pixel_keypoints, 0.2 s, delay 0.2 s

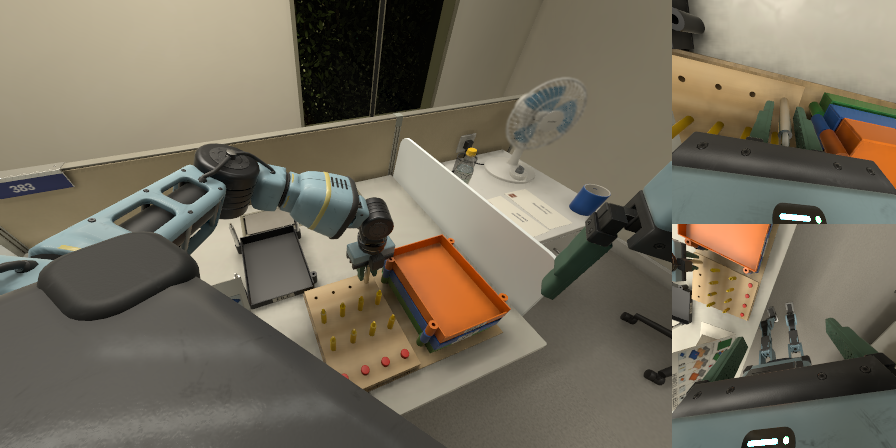R 251 77 214, 0 72 69, 84 37 -38, 110. L 86 136 713, 0 71 70, 94 -25 25, 29. Base. Head 32 44. Camera 658, 0 -72 -69

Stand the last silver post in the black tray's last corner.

R915470502 L534530500533570495527574505 B500500500
